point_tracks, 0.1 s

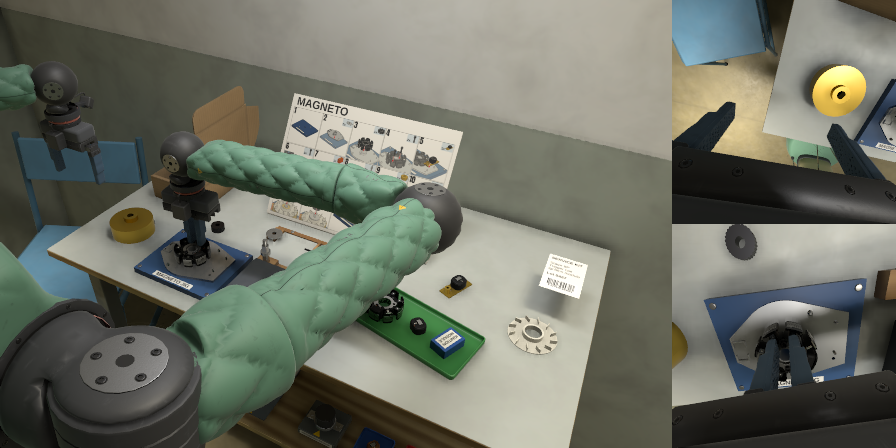R -304 31 1225, -2 80 59, 93 24 -29, 13. L -578 -118 1266, -2 81 59, 90 27 -34, 110. Base. Camera 818, 2 -80 -59
0: (188.3, 190.9, 1.154)
1: (189.1, 235.2, 1.230)
2: (202.0, 238.9, 1.220)
10: (64.7, 122.0, 1.195)
11: (100.6, 177.6, 1.244)
12: (57.5, 163.7, 1.288)
base: (0.000, 0.000, 0.000)

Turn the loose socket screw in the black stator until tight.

0: (188.5, 191.0, 1.155)
1: (191.9, 235.9, 1.229)
2: (199.7, 238.2, 1.223)
10: (64.7, 122.1, 1.195)
11: (100.5, 177.6, 1.244)
12: (57.5, 163.7, 1.288)
